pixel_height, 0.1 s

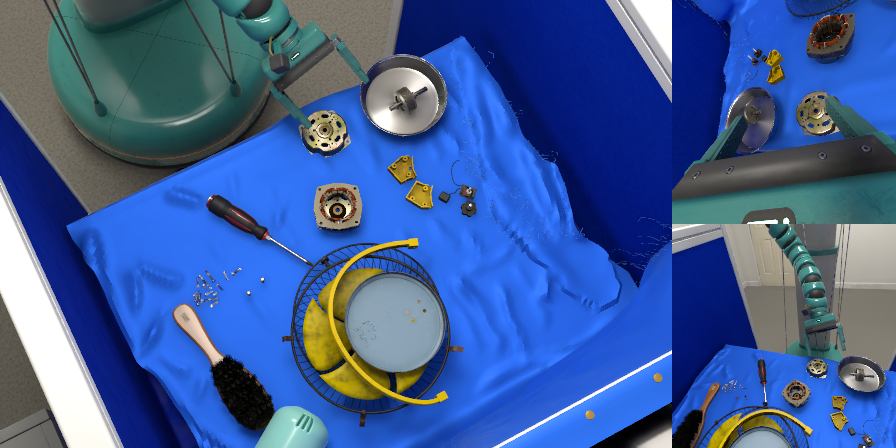R 31 1549 647, 62 60 -51, -78 35 -53, 110. Camera 1638, 2 96 27, 100 -2 0

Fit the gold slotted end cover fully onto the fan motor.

R325101081488490509500
